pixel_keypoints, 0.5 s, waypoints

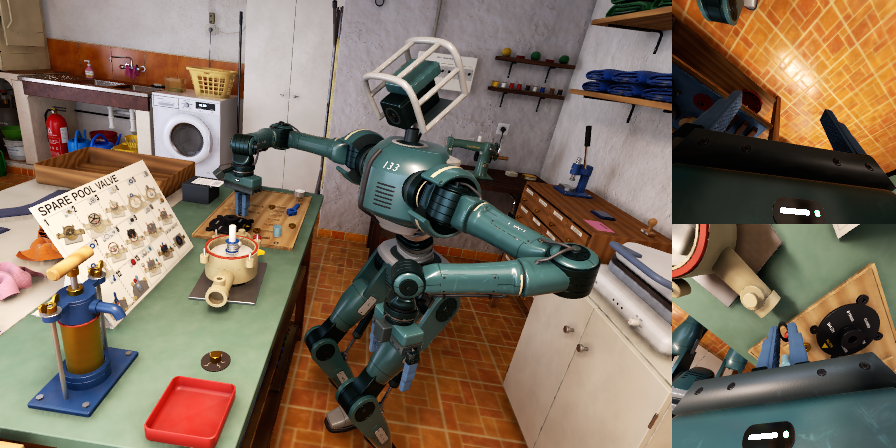R -292 -39 1263, -11 92 38, -87 -28 41, 13. L 111 295 854, -12 92 38, 43 40 -81, 110. Base. Camera 1437, 12 -92 -38

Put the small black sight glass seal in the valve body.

R407433456410493459403490455 L562636500569739500536677500 B500499500
